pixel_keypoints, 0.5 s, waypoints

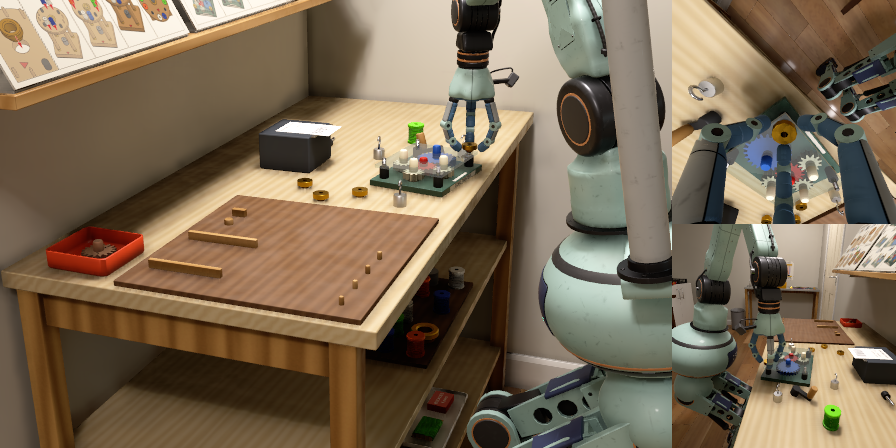R 261 -159 1782, 2 93 36, -14 36 -92, 36, tips 0 -26 147, 23 13 147, -23 13 147. Base. Camera 554, -1 -93 -36

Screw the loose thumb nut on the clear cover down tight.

R634286500632374494632380506t500507500i493496500m506497500 B500500500
